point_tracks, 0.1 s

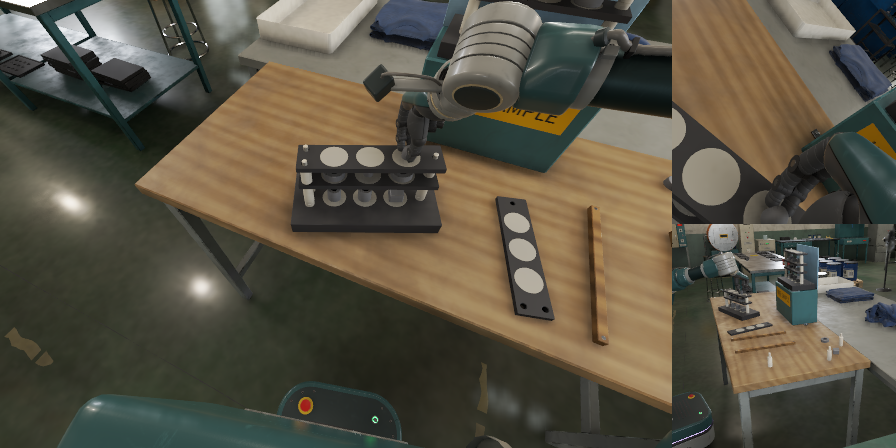R 125 -130 493, 1 56 83, -8 -82 56, 12, tips 15 31 124, 24 58 125, 7 59 126, -10 43 56, -22 42 51. Base. Camera 504, 0 -55 -84
0: (425.2, 79.4, 0.394)
1: (409.7, 153.8, 0.484)
2: (405.6, 141.3, 0.502)
3: (0.015, 0.031, 0.124)
4: (0.024, 0.058, 0.125)
5: (0.007, 0.059, 0.126)
6: (-0.010, 0.043, 0.056)
7: (-0.022, 0.042, 0.051)
base: (0.000, 0.000, 0.000)

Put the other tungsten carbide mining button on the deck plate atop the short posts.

0: (424.9, 81.0, 0.395)
1: (408.7, 152.5, 0.489)
2: (406.2, 144.6, 0.500)
3: (0.016, 0.040, 0.122)
4: (0.023, 0.054, 0.124)
5: (0.006, 0.055, 0.124)
7: (-0.021, 0.042, 0.051)
